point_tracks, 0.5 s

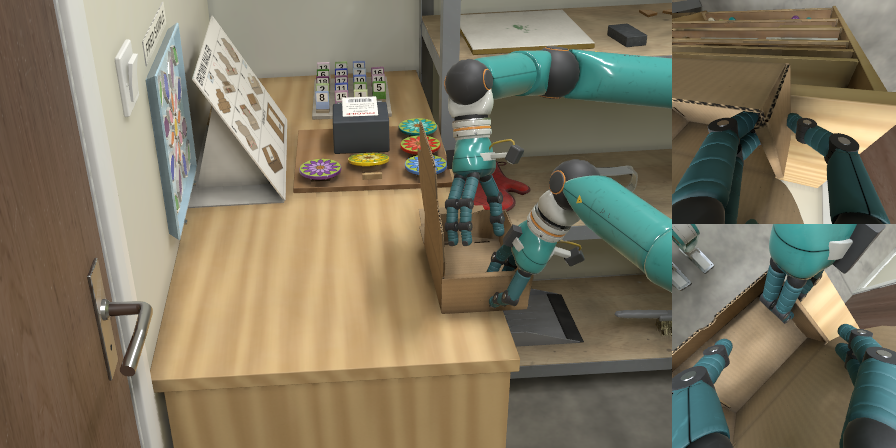R 227 12 1396, 8 99 5, -59 9 -80, 117, tips 0 -68 145, 12 67 147, -12 67 146. L 248 111 1378, -37 70 61, -5 64 -77, 4, tips 0 10 144, 12 -11 145, -12 -10 146. Base. Camera 801, -4 -88 -48
0: (473.0, 154.4, 1.389)
1: (498.0, 226.2, 1.451)
2: (458.1, 235.0, 1.341)
3: (0.000, -0.068, 0.145)
4: (0.012, 0.067, 0.147)
5: (-0.012, 0.067, 0.146)
10: (533.4, 240.8, 1.305)
11: (495.2, 299.5, 1.369)
12: (493.8, 288.9, 1.387)
13: (0.000, 0.010, 0.144)
14: (0.012, -0.011, 0.145)
15: (-0.012, -0.010, 0.146)
base: (0.000, 0.000, 0.000)

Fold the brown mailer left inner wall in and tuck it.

0: (485.7, 155.9, 1.399)
1: (529.9, 227.1, 1.428)
2: (457.1, 235.9, 1.367)
3: (0.000, -0.070, 0.145)
4: (0.012, 0.068, 0.147)
5: (-0.012, 0.068, 0.146)
10: (532.9, 242.0, 1.306)
11: (494.8, 299.9, 1.371)
12: (493.7, 290.9, 1.386)
13: (0.000, -0.008, 0.135)
14: (0.012, 0.005, 0.138)
15: (-0.012, 0.008, 0.137)
